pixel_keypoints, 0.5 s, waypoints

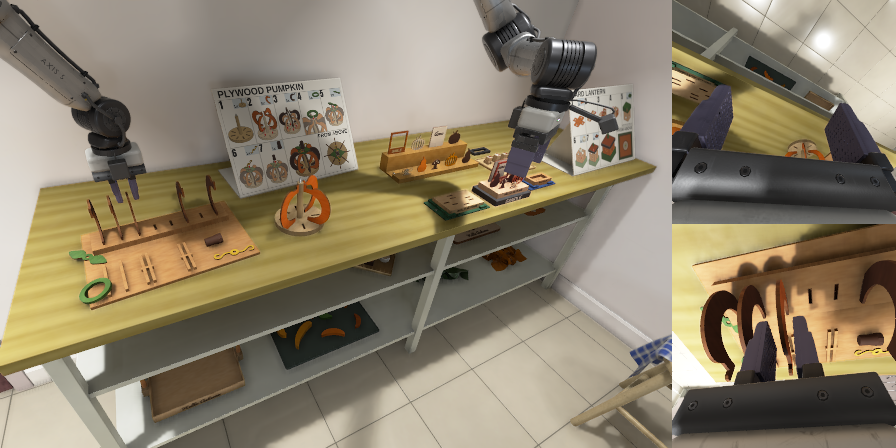R -462 -69 778, -7 81 58, 83 -27 48, 21. L 365 -121 681, -7 84 54, -65 37 -66, 94. Base. Camera 555, 7 -81 -59

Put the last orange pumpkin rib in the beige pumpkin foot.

R279393520 L711309500
